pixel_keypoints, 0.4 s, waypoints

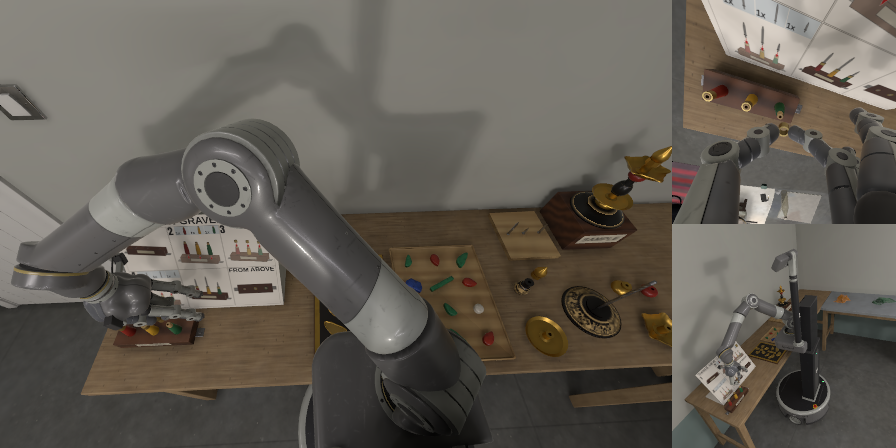R -433 223 678, 6 57 82, 95 -28 13, 11, tips 0 -18 176, 30 94 176, 0 16 178, -30 95 176. Base. Head -6 54. Camera 834, 0 -58 -81

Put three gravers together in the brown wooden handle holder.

R288613511316640511326636509t500506498i500500500m500492497r500500500 B500500500 E500500
